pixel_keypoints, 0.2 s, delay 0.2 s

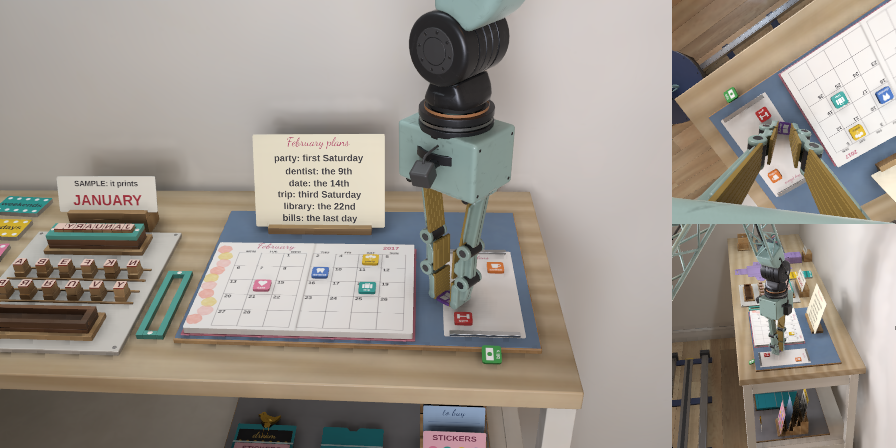R 157 83 986, 5 86 52, -69 -34 64, 23. Base. Camera 622, -5 -85 -52

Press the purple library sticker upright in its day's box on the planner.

R609458490617581492596565489 B500500500
